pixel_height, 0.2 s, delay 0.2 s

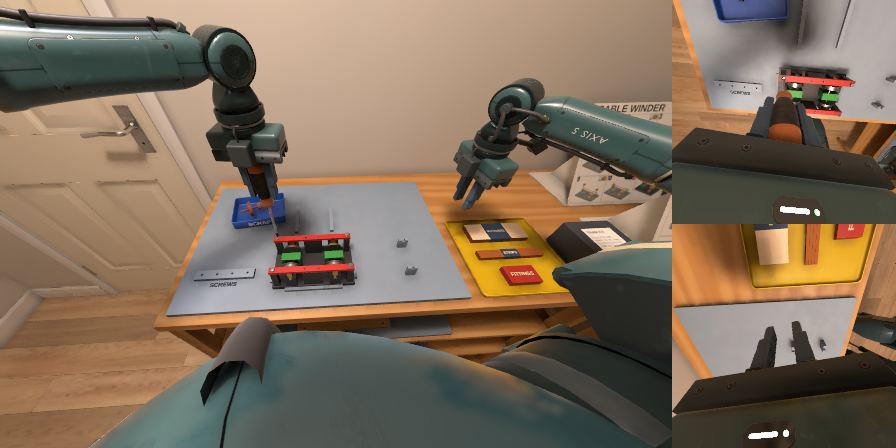R 297 341 397, 1 100 0, 23 -1 -97, 23. L -140 272 344, 1 100 -1, 100 -1 -8, 29. Base. Head -18 47. Camera 498, 0 73 68, 100 0 0

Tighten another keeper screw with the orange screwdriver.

R463198157 L263189227500395501471 B500500500 E501500
